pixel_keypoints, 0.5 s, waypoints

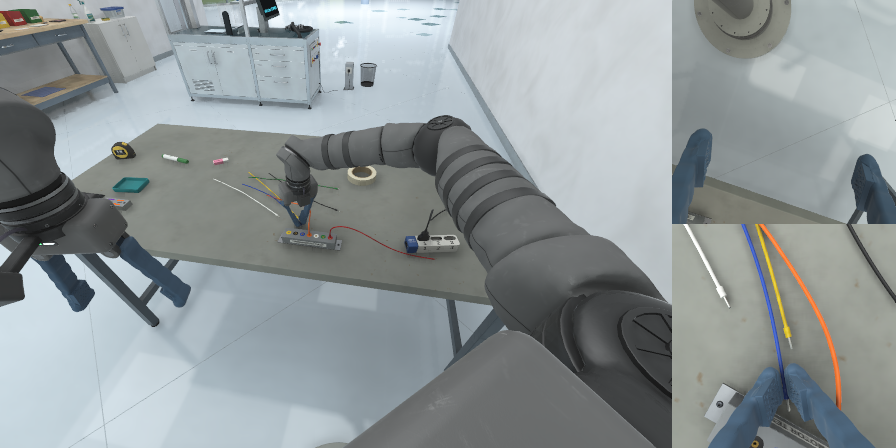R -115 -12 846, -9 60 80, 87 -35 36, 3. L -292 103 386, 0 72 69, -100 3 -3, 124. Camera 611, 0 -72 -69

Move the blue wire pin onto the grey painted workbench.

R457411479458470453468464459 L241521500
